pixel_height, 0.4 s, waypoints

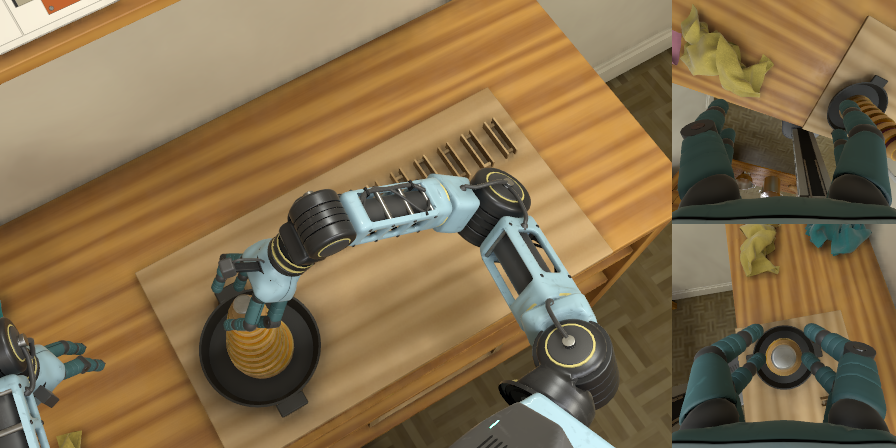R -159 1118 350, -58 79 -21, -34 0 94, 41, tips 19 -29 131, 19 29 131, -19 28 131, -19 -29 131. L -400 1115 222, 0 100 0, 62 0 78, 112, tips 19 66 131, 19 -66 131, -19 -66 131, -19 66 131. Base. Camera 1408, -2 92 39, 100 2 0

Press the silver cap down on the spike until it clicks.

R235302289500500500493t500506500i500494500m500493500r500506500 L052393293 B500500500
